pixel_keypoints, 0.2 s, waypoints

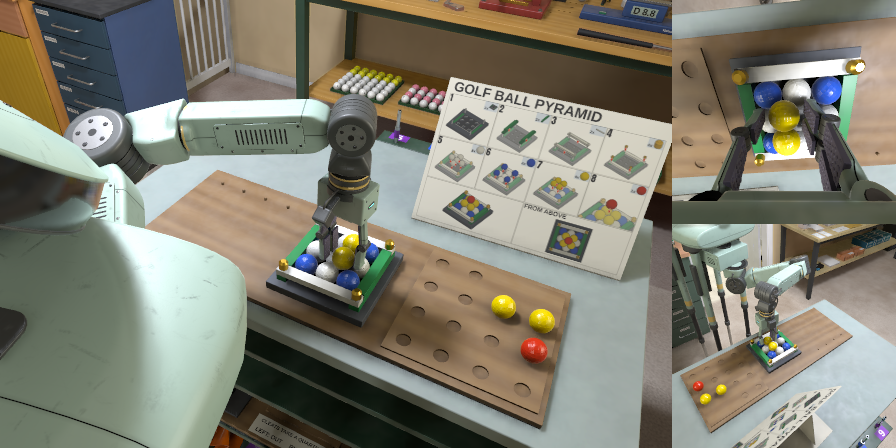R 14 48 898, -4 76 64, -84 -37 39, 49. Base. Camera 703, 4 -77 -64

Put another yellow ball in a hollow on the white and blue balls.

R511456499525552498489527500
